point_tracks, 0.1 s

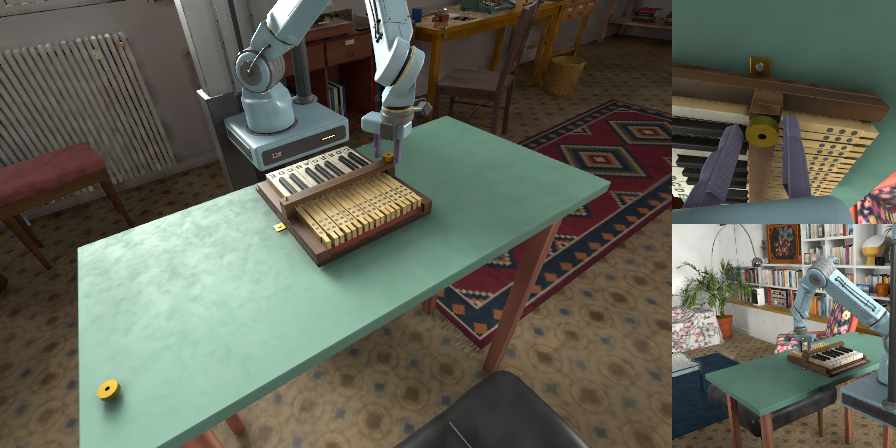R 134 -153 790, 7 77 63, 79 34 -50, 38. Base. Camera 479, -8 -77 -63
0: (396.3, 103.3, 0.714)
1: (382.8, 152.6, 0.805)
2: (405.4, 158.9, 0.775)
base: (0.000, 0.000, 0.000)

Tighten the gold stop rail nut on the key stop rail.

0: (397.2, 101.8, 0.720)
1: (382.0, 153.7, 0.801)
2: (407.8, 153.9, 0.792)
